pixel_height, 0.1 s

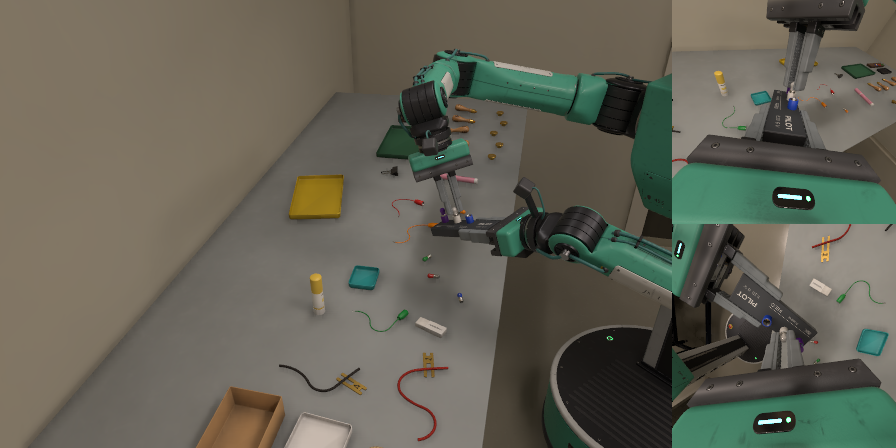R 188 601 948, 26 92 -29, -97 25 -5, 9. L 220 621 897, -62 37 69, 74 0 67, 43. Camera 832, -4 55 83, 100 7 0

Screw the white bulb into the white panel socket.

R453205231499496502515 L474228211500500500490
